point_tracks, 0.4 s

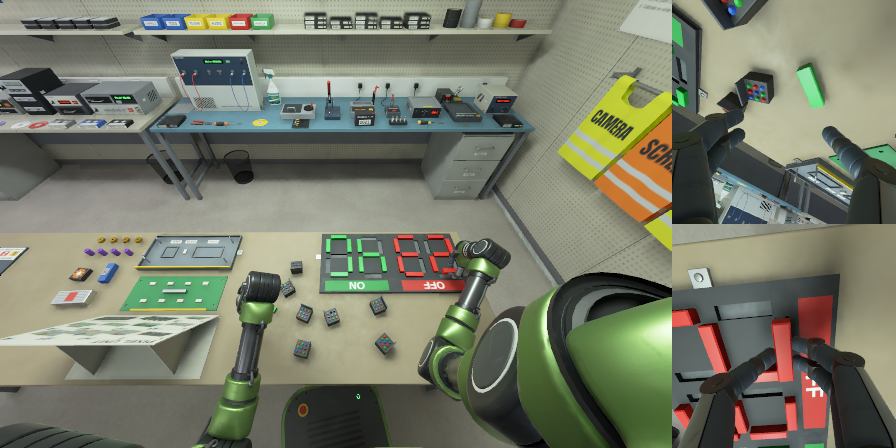R 458 181 880, 0 65 76, 0 76 -65, 13, tips 0 -15 145, 12 15 147, -12 14 147. L -242 239 769, 0 19 98, -83 54 -11, 86, tips 0 52 146, 12 -51 147, -12 -51 147. Base. Camera 1626, 0 -65 -76
0: (464.9, 252.4, 0.789)
1: (450.1, 265.5, 0.891)
2: (452.9, 272.9, 0.870)
3: (0.000, -0.015, 0.145)
4: (0.012, 0.015, 0.147)
5: (-0.012, 0.014, 0.147)
10: (251.7, 297.2, 0.651)
11: (251.1, 301.6, 0.763)
12: (277.7, 283.8, 0.774)
13: (0.000, 0.052, 0.146)
14: (0.012, -0.051, 0.147)
15: (-0.012, -0.051, 0.147)
base: (0.000, 0.000, 0.000)

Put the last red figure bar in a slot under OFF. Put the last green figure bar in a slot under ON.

0: (464.8, 252.4, 0.789)
1: (450.6, 266.8, 0.887)
2: (452.3, 271.5, 0.874)
3: (0.000, -0.004, 0.140)
4: (0.012, 0.004, 0.143)
5: (-0.012, 0.003, 0.142)
10: (252.5, 286.9, 0.673)
11: (247.4, 296.9, 0.774)
12: (278.2, 295.9, 0.777)
